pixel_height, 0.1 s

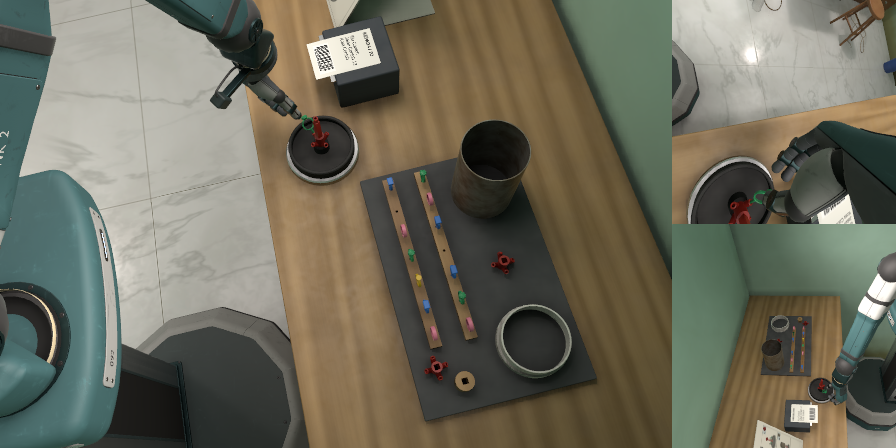R -146 851 531, 52 82 -25, -52 53 67, 22, tips 15 28 125, 24 65 126, 6 65 125. Base. Camera 945, -8 93 36, 100 8 0

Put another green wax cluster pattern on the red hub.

R285118099506516500501t500500500i500500500m500500500 B500500500
